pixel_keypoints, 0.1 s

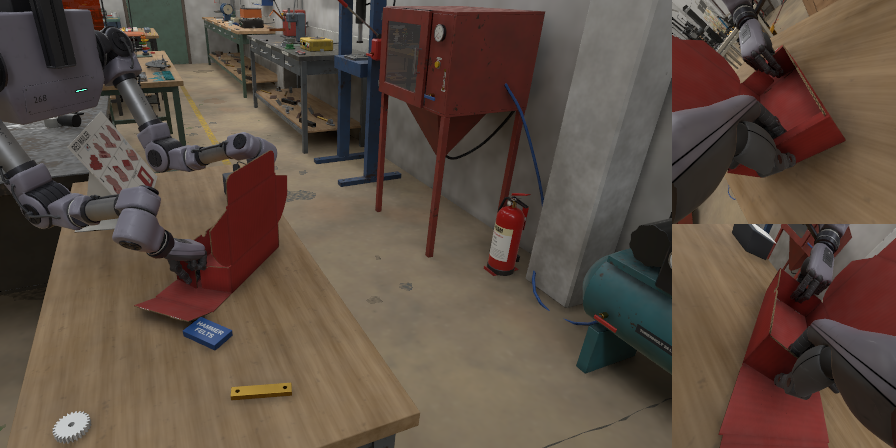R -356 131 1143, 6 86 51, 59 -44 68, 0, tips 14 39 123, 21 50 125, 5 51 124, -12 43 56, -28 40 50. L -244 14 1338, 4 90 44, 23 -44 87, 8, tips 14 -33 125, 21 -54 124, 5 -58 123, -12 -43 54, -28 -40 51. Base. Camera 1447, 1 -89 -45

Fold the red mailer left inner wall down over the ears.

R343520505349586503357577508t504526488i499484492m500490495r500500500l500499501 L410455511415510508412514514t505466484i499513494m500511495r500501505l500501502 B500500500
